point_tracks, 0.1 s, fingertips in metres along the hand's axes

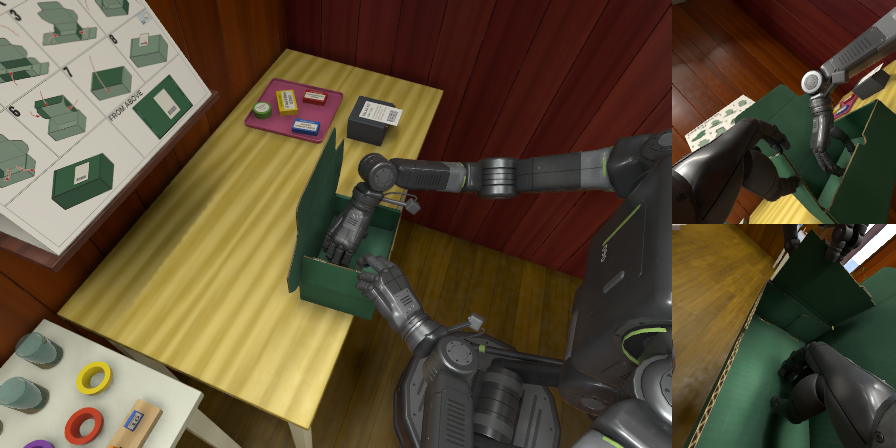R 31 77 973, -9 57 82, -52 67 -53, 30, tips 15 24 124, 21 69 125, 4 69 126, -12 69 121, -28 72 109. L 63 107 786, -53 -6 85, 25 94 22, 40, tips 14 -19 125, 23 -74 125, 6 -74 125, -10 -41 67, -21 -39 60. Base. Camera 852, 4 -58 -81
0: (354.2, 226.9, 0.875)
1: (353.0, 247.8, 0.986)
2: (342.7, 262.6, 0.960)
3 thumb: (0.015, 0.024, 0.124)
4 index: (0.021, 0.069, 0.125)
5 middle: (0.004, 0.069, 0.126)
6 ring: (-0.012, 0.069, 0.121)
7 little: (-0.028, 0.072, 0.109)
10: (409.6, 290.6, 0.685)
11: (370.8, 292.1, 0.793)
12: (363.7, 263.9, 0.780)
13 thumb: (0.014, -0.019, 0.125)
14 index: (0.023, -0.074, 0.125)
15 middle: (0.006, -0.074, 0.125)
16 ring: (-0.010, -0.041, 0.067)
17 little: (-0.021, -0.039, 0.060)
base: (0.000, 0.000, 0.000)

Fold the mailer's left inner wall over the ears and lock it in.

0: (354.7, 229.3, 0.885)
1: (353.4, 250.4, 0.995)
2: (343.3, 264.9, 0.969)
3 thumb: (0.015, 0.025, 0.125)
4 index: (0.021, 0.070, 0.126)
7 little: (-0.027, 0.071, 0.109)
10: (409.9, 286.1, 0.691)
11: (371.3, 287.5, 0.799)
12: (364.5, 260.7, 0.786)
13 thumb: (0.015, -0.023, 0.124)
14 index: (0.024, -0.075, 0.125)
15 middle: (0.006, -0.075, 0.125)
